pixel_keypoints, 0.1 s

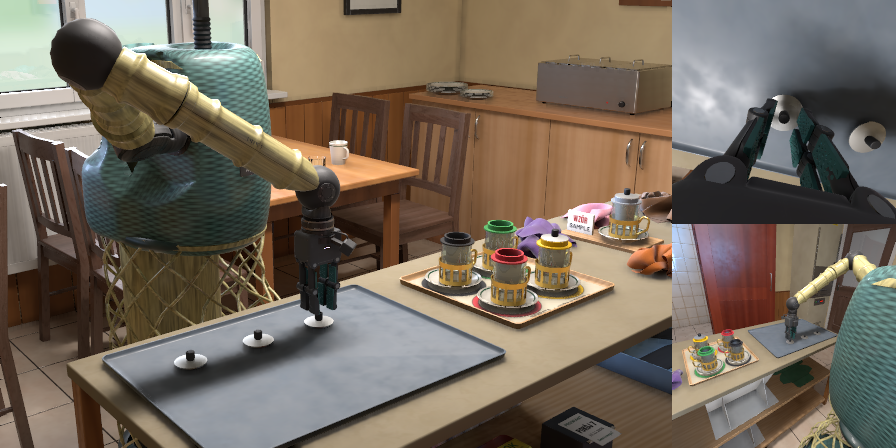R -35 152 1635, 0 96 28, -78 18 -60, 30. Base. Camera 669, -1 -96 -29

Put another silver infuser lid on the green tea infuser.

R482535502492616502473625502 B500500500
